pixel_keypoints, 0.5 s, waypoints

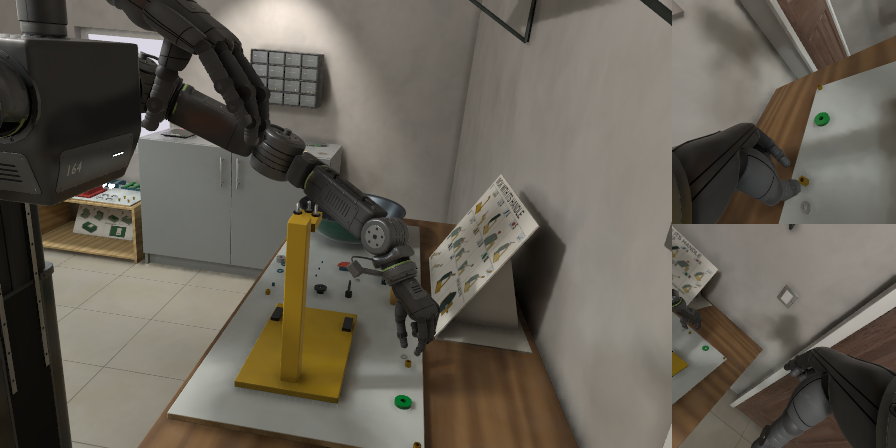R -117 -87 442, -8 94 33, 99 13 -11, 81, tips 13 -10 103, 18 89 104, 3 90 105, -11 90 102, -24 88 86. L 133 216 882, -5 96 28, -63 -25 74, 9, tips 12 -24 105, 13 -55 105, 6 -37 62, -8 -34 55, -18 -32 50. Base. Camera 538, 8 -94 -33

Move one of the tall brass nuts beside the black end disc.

R367136500315344499423361499 L578610512566697509577705514t500500500i500500500m500500500r500500500l500500500 B500500500
